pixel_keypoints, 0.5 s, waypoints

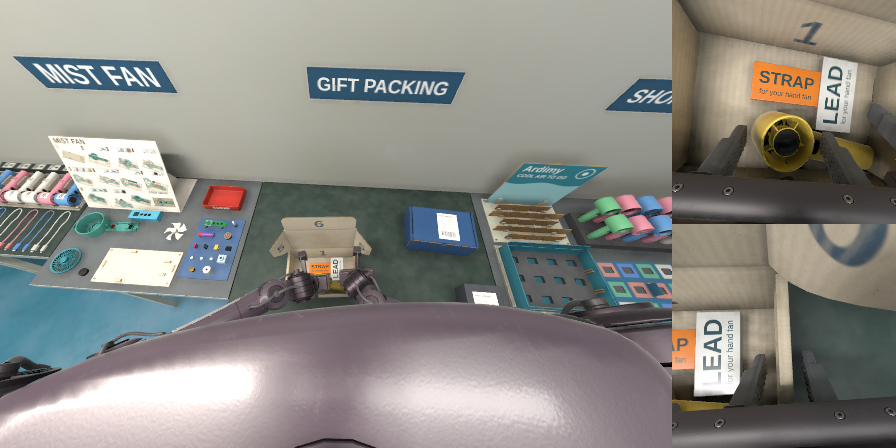R 74 175 825, 6 4 100, 99 -9 -6, 36. L -63 205 794, 15 18 97, 98 -12 -13, 75. Base. Head -6 60. Camera 1639, 0 -49 -87

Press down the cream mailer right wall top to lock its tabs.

R519583523511573520526571519 L470588499492583500469586498 B500500500 E500500
